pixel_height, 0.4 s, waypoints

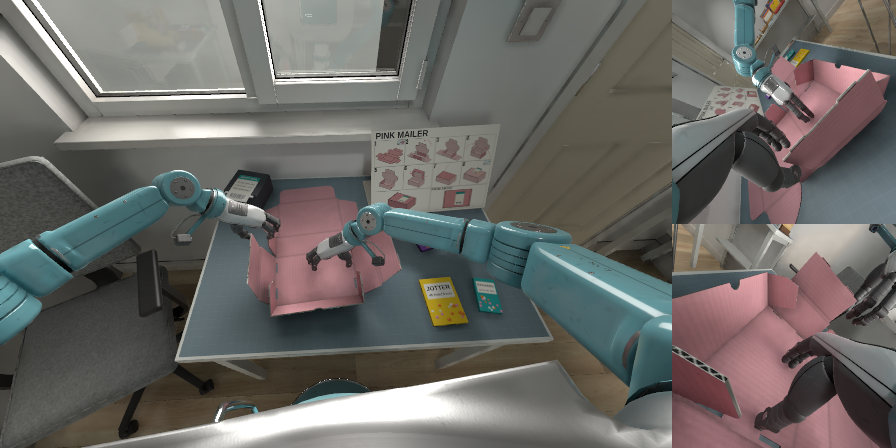R -14 638 334, -1 100 2, -100 0 -6, 83, tips 15 -2 124, 21 95 126, 4 96 125. L -202 526 361, -1 99 14, -99 1 -14, 34, tips 17 -27 123, 21 -73 125, 4 -80 124. Base. Camera 654, 0 80 60, 100 0 0

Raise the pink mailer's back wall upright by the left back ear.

R331267004498499495504t500500500i500500500m500508502 L262234113500500501509t498509502i500498501m500504501
